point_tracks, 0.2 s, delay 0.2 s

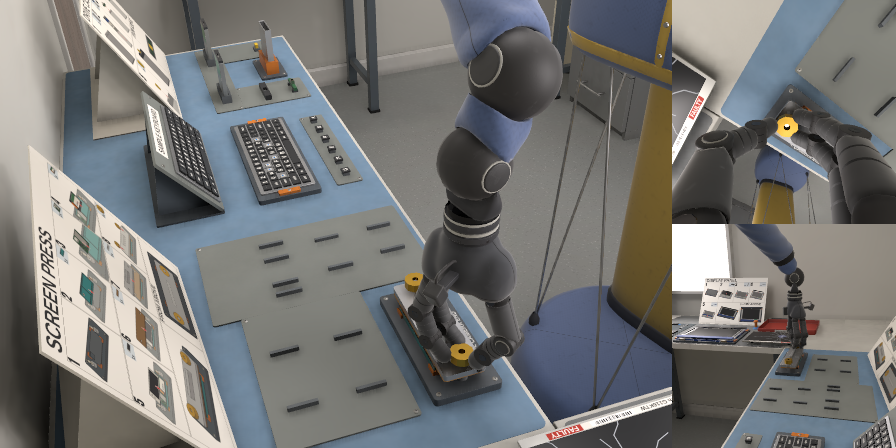R 157 153 890, 6 82 57, -76 -33 56, 17, tips 0 -19 175, 15 21 178, -15 20 177. Camera 703, -7 -82 -57
0: (467.7, 271.4, 0.821)
1: (476.9, 354.8, 0.879)
2: (450.8, 341.6, 0.900)
3: (0.000, -0.019, 0.175)
4: (0.015, 0.021, 0.178)
5: (-0.015, 0.020, 0.177)

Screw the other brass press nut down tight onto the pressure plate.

0: (465.5, 272.6, 0.820)
1: (462.9, 355.9, 0.880)
2: (460.8, 342.7, 0.898)
3: (0.000, -0.007, 0.171)
4: (0.015, 0.009, 0.174)
5: (-0.015, 0.010, 0.174)
